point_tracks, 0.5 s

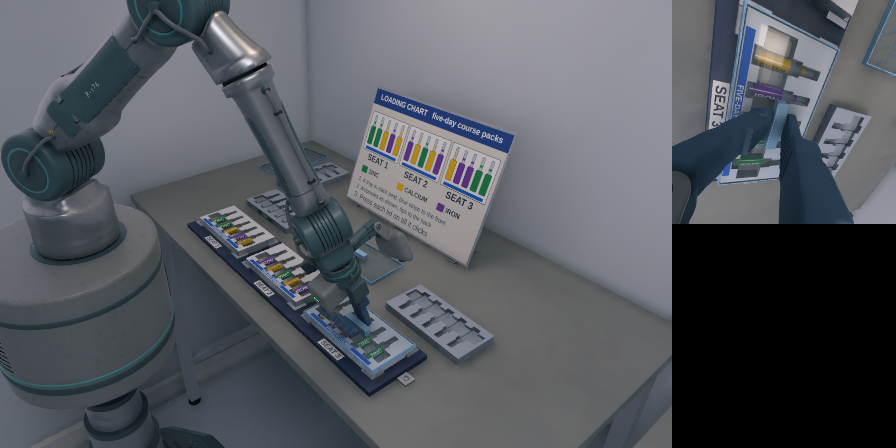R 46 177 1006, 27 69 66, 74 -60 32, 17. Base. Camera 718, -1 -86 -52
0: (342.7, 277.7, 0.926)
1: (352.6, 324.7, 1.000)
2: (366.9, 311.8, 1.012)
base: (0.000, 0.000, 0.000)

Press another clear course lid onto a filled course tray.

0: (346.2, 253.6, 0.921)
1: (353.6, 301.6, 0.997)
2: (364.6, 286.7, 1.015)
